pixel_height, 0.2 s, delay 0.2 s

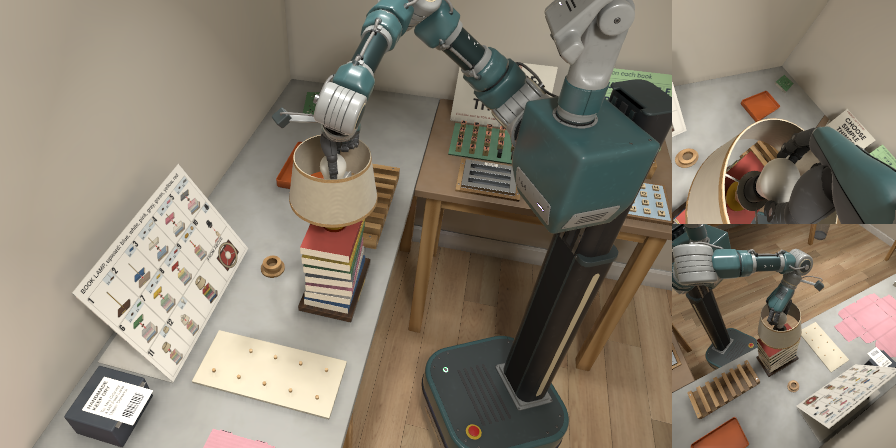R -16 663 869, 1 100 0, -2 0 100, 50, tips 15 15 125, 25 79 125, 6 80 126, -10 43 58, -21 41 53. Base. Camera 1054, -1 69 72, 100 1 0

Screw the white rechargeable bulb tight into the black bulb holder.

R332164392501478499502t500498500i500501500m500501500r500500500l500500500 B500500500
